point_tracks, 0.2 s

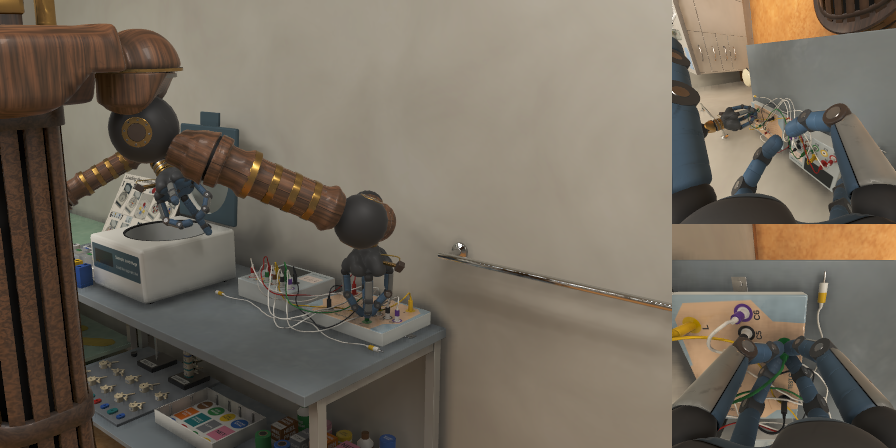R 83 228 1914, 1 97 24, -100 1 -2, 5, tips 0 -12 178, 13 0 178, 0 13 178, -12 0 178. L -395 -5 2033, 53 79 -31, -84 54 -4, 12, tips 0 16 163, 146 0 157, 0 -16 163, -143 0 160. Base. Camera 755, -1 -97 -24
0: (366.2, 265.9, 1.885)
1: (370.9, 309.2, 1.914)
2: (361.4, 309.3, 1.913)
3: (0.000, -0.012, 0.178)
4: (0.013, 0.000, 0.178)
5: (0.000, 0.013, 0.178)
6: (-0.012, 0.000, 0.178)
10: (175.1, 187.8, 2.070)
11: (189.8, 224.1, 2.033)
12: (199.5, 218.0, 2.034)
13: (0.000, 0.016, 0.163)
14: (0.146, 0.000, 0.157)
15: (0.000, -0.016, 0.163)
16: (-0.143, 0.000, 0.160)
base: (0.000, 0.000, 0.000)

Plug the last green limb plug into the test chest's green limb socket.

0: (366.1, 271.0, 1.888)
1: (369.8, 314.2, 1.917)
2: (362.3, 314.3, 1.916)
3: (0.000, 0.023, 0.150)
4: (-0.034, 0.000, 0.133)
5: (0.000, -0.034, 0.133)
6: (0.034, 0.000, 0.133)
10: (175.2, 187.9, 2.070)
11: (189.8, 224.2, 2.033)
12: (199.6, 218.0, 2.034)
16: (-0.147, 0.000, 0.157)
